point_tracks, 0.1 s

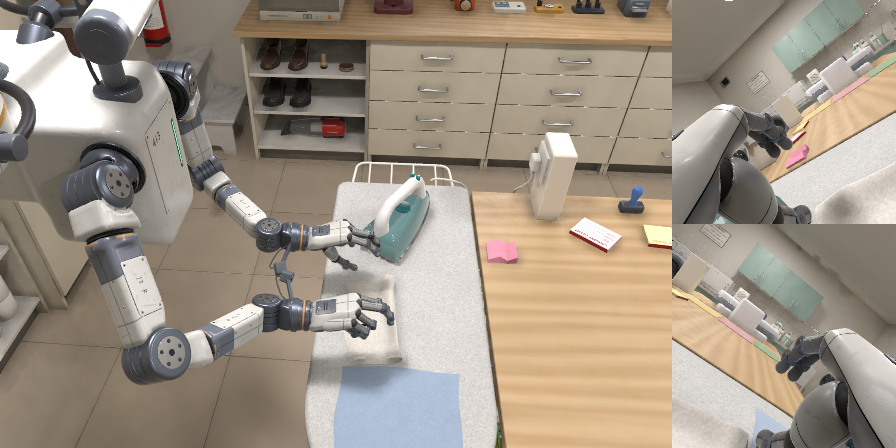R 79 205 1134, 74 52 43, 67 -55 -49, 57, tips 15 10 124, 24 82 125, 6 83 125, -10 40 66, -21 39 60. L 64 78 1280, 73 52 45, -69 55 47, 57, tips 14 -11 125, 24 -82 126, 6 -82 125, -10 -40 66, -21 -39 59. Camera 1875, -2 -75 -66
0: (330.0, 297.4, 1.082)
1: (360.7, 333.4, 1.153)
2: (388.0, 315.7, 1.115)
3: (0.015, 0.010, 0.124)
4: (0.024, 0.082, 0.125)
5: (0.006, 0.083, 0.125)
6: (-0.010, 0.040, 0.066)
7: (-0.021, 0.039, 0.060)
10: (324.2, 230.3, 1.226)
11: (351.2, 266.0, 1.298)
12: (375.1, 248.4, 1.262)
13: (0.014, -0.011, 0.125)
14: (0.024, -0.082, 0.126)
15: (0.006, -0.082, 0.125)
16: (-0.010, -0.040, 0.066)
17: (-0.021, -0.039, 0.059)

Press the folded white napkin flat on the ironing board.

0: (309.0, 288.6, 1.071)
1: (345.4, 324.1, 1.139)
2: (370.0, 304.7, 1.099)
3: (0.015, 0.011, 0.124)
6: (-0.010, 0.040, 0.065)
7: (-0.021, 0.039, 0.059)
10: (305.9, 222.0, 1.214)
11: (337.7, 256.8, 1.283)
12: (359.5, 237.7, 1.245)
13: (0.015, -0.011, 0.125)
